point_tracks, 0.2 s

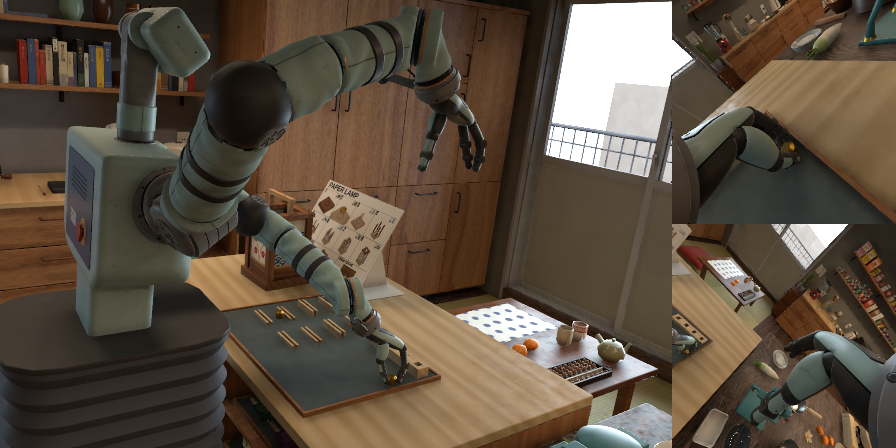R 170 -91 903, -8 96 27, 85 -8 53, 81, tips 13 -10 103, 18 89 104, 3 89 105. L 118 328 1268, -1 100 4, -95 0 -31, 13, tips 14 -28 105, 19 -54 105, 3 -53 105. Base. Camera 664, 8 -96 -27
0: (458.1, 82.3, 0.871)
1: (421.7, 164.0, 0.877)
2: (471.2, 162.4, 0.930)
3: (0.013, -0.010, 0.103)
4: (0.018, 0.089, 0.104)
5: (0.003, 0.089, 0.105)
10: (391.0, 320.9, 1.263)
11: (383.2, 377.4, 1.263)
12: (397.3, 376.1, 1.273)
13: (0.014, -0.028, 0.105)
14: (0.019, -0.054, 0.105)
15: (0.003, -0.053, 0.105)
base: (0.000, 0.000, 0.000)

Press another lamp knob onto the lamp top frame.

0: (458.2, 82.3, 0.871)
1: (421.7, 163.9, 0.877)
2: (471.2, 162.5, 0.930)
10: (391.0, 320.9, 1.263)
11: (385.9, 377.2, 1.265)
12: (394.6, 376.4, 1.271)
13: (0.014, -0.040, 0.102)
14: (0.019, -0.049, 0.104)
15: (0.003, -0.047, 0.102)
